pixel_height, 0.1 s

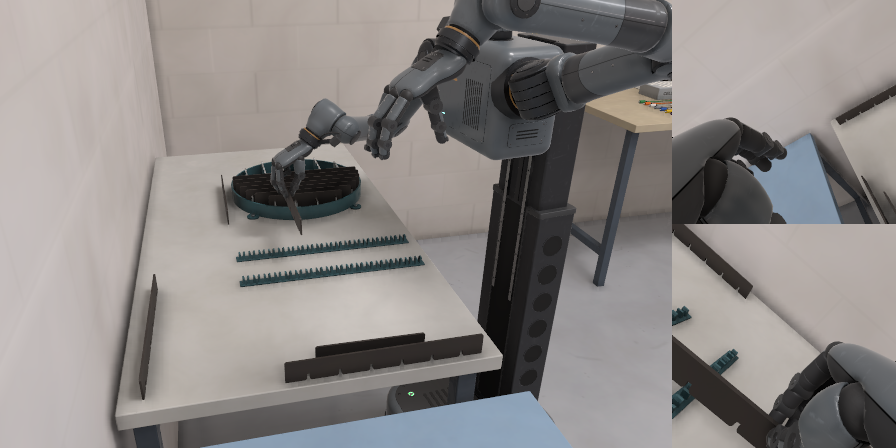R -128 592 1412, -5 100 -3, -95 -6 -32, 0, tips 17 39 123, 24 54 125, 6 53 124, -14 43 56. L 109 271 844, 0 100 -1, 91 1 41, 96, tips 17 13 122, 29 -106 123, 6 -107 125, -18 -107 121. Base. Camera 725, 0 44 90, 100 0 0

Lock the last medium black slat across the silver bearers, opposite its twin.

R286185134501518500500t504524489i499485494m500488493r500500500 L408139454
